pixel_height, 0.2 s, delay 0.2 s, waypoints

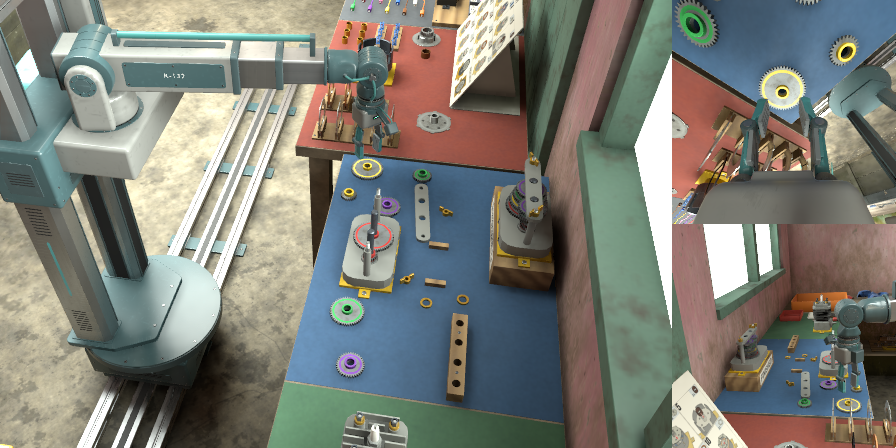R 77 1060 1292, 0 100 -1, -85 -1 -52, 39. Camera 1134, 0 72 70, 100 0 0

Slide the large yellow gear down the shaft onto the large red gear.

R367152055501500500500
